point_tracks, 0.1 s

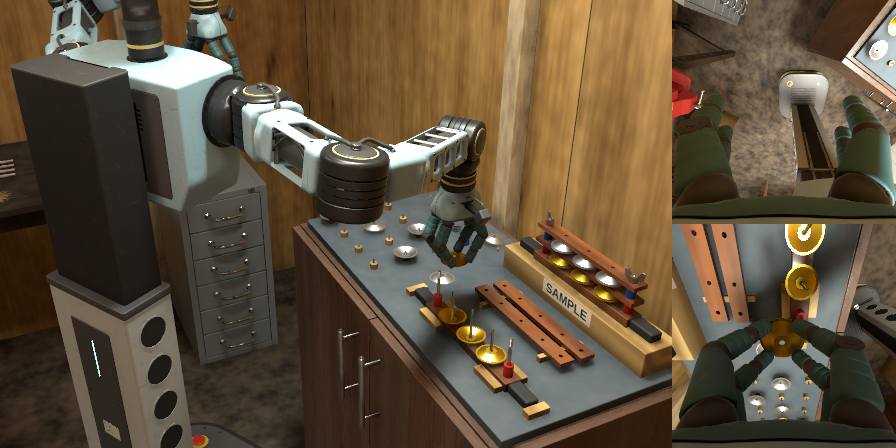R 209 52 1335, 3 87 49, -91 22 -34, 19, tips 19 -19 131, 19 15 131, -19 16 131, -19 -19 131. L -275 -332 1659, 2 88 48, 81 27 -52, 112, tips 19 66 131, 19 -66 131, -19 -66 131, -19 66 131. Base. Camera 831, -2 -88 -48
0: (456.4, 192.0, 1.277)
1: (462.3, 250.0, 1.342)
2: (443.5, 255.1, 1.329)
3: (0.019, -0.019, 0.131)
4: (0.019, 0.015, 0.131)
5: (-0.019, 0.016, 0.131)
6: (-0.019, -0.019, 0.131)
10: (204.1, 16.8, 1.602)
11: (231.9, 76.8, 1.625)
12: (188.6, 67.2, 1.694)
13: (0.019, 0.066, 0.131)
14: (0.019, -0.066, 0.131)
15: (-0.019, -0.066, 0.131)
16: (-0.019, 0.066, 0.131)
base: (0.000, 0.000, 0.000)

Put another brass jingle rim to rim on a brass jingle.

0: (470.2, 212.1, 1.216)
1: (471.9, 273.3, 1.277)
2: (459.9, 276.7, 1.269)
3: (0.018, -0.012, 0.128)
4: (0.019, 0.001, 0.125)
5: (-0.019, 0.004, 0.126)
6: (-0.019, -0.007, 0.126)
10: (204.0, 17.0, 1.602)
11: (231.9, 77.0, 1.625)
12: (188.6, 67.3, 1.694)
